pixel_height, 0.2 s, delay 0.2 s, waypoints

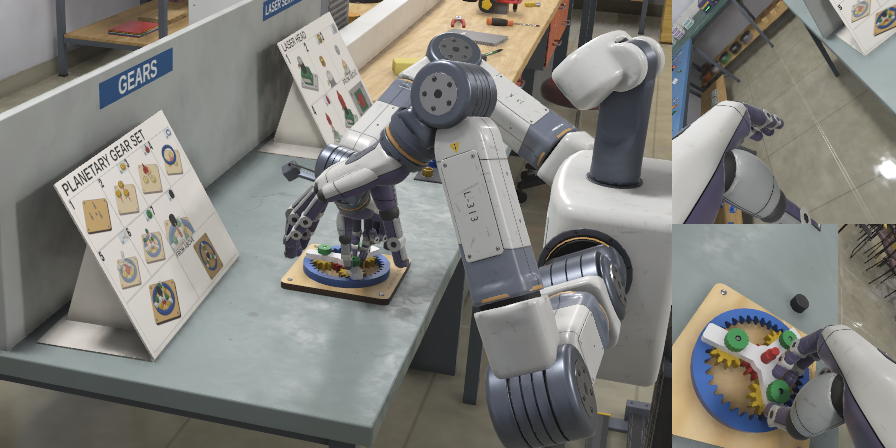R 68 774 1797, 0 100 0, 41 0 91, 25, tips 15 27 124, 24 67 125, 6 67 125, -10 40 66, -21 39 60. L 39 489 1157, 0 100 0, 96 0 -27, 96, tips 15 12 123, 21 -106 124, 4 -106 125, -13 -107 122, -28 -104 102. Camera 828, 2 37 93, 100 -5 0

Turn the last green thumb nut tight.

R353256054500516500479t500505500i500495500m500495500r500500499l500500500 L349248339
